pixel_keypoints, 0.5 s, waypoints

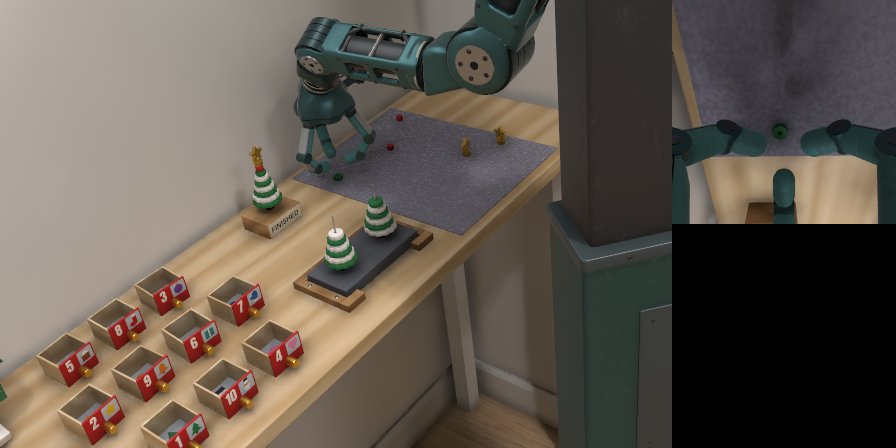R 0 -99 1425, 18 82 54, 30 48 -82, 31, tips 0 -24 136, 20 12 137, -21 12 137. Base. Camera 1592, -17 -81 -55

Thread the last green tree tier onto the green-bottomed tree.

R487322506496409505504428508t500502500i499500500m501500500 B500500500
